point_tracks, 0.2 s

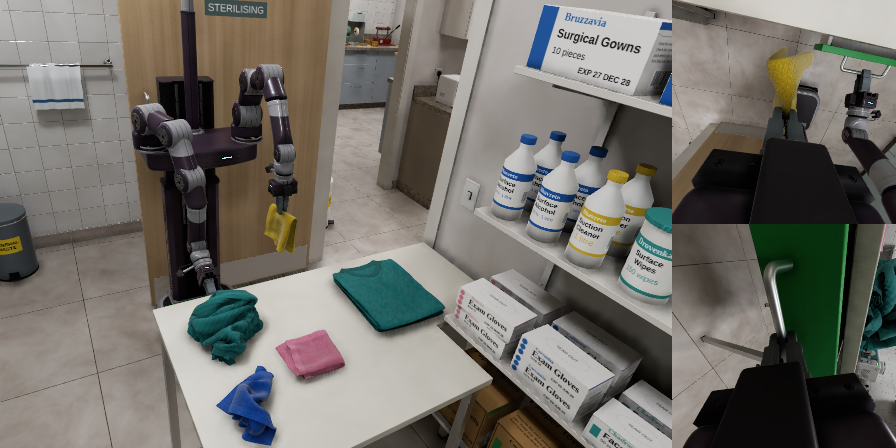R -448 274 1688, 37 85 -36, 36 -49 -79, 12. L -201 -51 1712, -11 86 49, -86 17 -48, 8. Base. Camera 1815, 10 -87 -48
0: (203.5, 268.8, 1.732)
1: (211.7, 299.6, 1.701)
2: (213.0, 296.4, 1.676)
10: (282.3, 179.7, 1.653)
11: (277.3, 209.7, 1.705)
12: (284.2, 208.6, 1.719)
base: (0.000, 0.000, 0.000)

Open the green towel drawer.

0: (201.3, 265.0, 1.751)
1: (209.7, 294.9, 1.716)
2: (210.5, 292.9, 1.701)
10: (282.4, 179.5, 1.654)
11: (277.7, 209.5, 1.706)
12: (283.9, 208.4, 1.719)
